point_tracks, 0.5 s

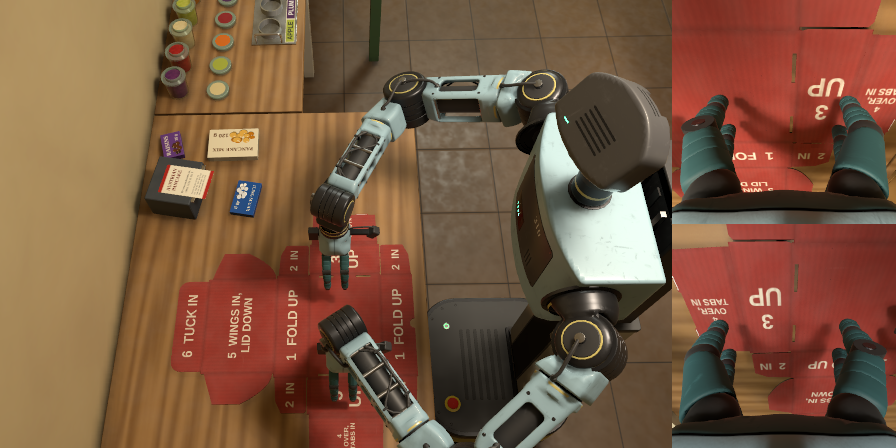R 0 71 1376, 3 49 87, 0 87 -49, 112, tips 19 -66 131, 19 66 131, -19 66 131, -19 -66 131. L 15 287 1292, 2 47 88, 0 88 -47, 112, tips 19 66 131, 19 -66 131, -19 -66 131, -19 66 131. Base. Camera 2184, -3 -46 -89
0: (333.4, 229.5, 1.272)
1: (335.0, 229.2, 1.408)
2: (335.2, 283.4, 1.344)
3: (0.019, -0.066, 0.131)
4: (0.019, 0.066, 0.131)
5: (-0.019, 0.066, 0.131)
6: (-0.019, -0.066, 0.131)
10: (342.0, 345.6, 1.186)
11: (342.6, 395.3, 1.261)
12: (342.4, 331.8, 1.323)
13: (0.019, 0.066, 0.131)
14: (0.019, -0.066, 0.131)
15: (-0.019, -0.066, 0.131)
16: (-0.019, 0.066, 0.131)
base: (0.000, 0.000, 0.000)

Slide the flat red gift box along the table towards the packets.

0: (343.9, 256.6, 1.312)
1: (344.4, 252.0, 1.449)
2: (345.0, 306.3, 1.388)
10: (344.7, 351.2, 1.218)
11: (345.1, 399.3, 1.293)
12: (344.8, 337.2, 1.355)
